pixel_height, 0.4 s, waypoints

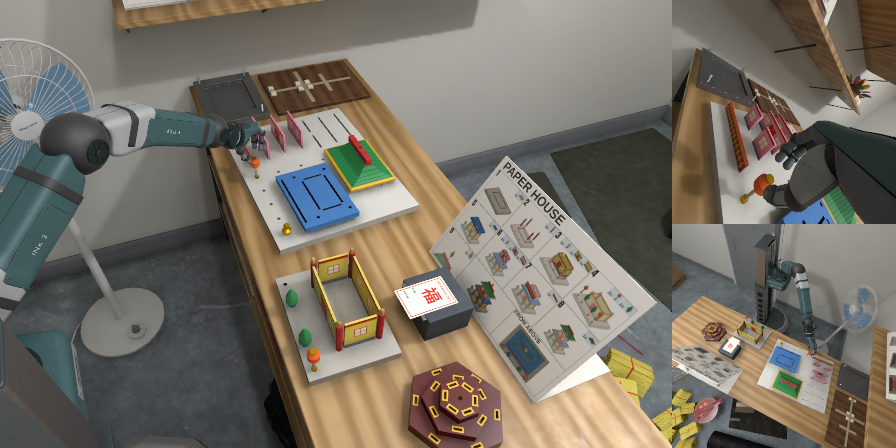R -216 815 1061, 10 97 22, 41 -24 88, 33, tips 15 23 124, 24 71 125, 6 71 126. Base. Camera 928, 1 72 70, 100 -1 0

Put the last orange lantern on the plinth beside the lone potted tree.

R253161079501500500501t500500500i500500500m500500500 B500500500
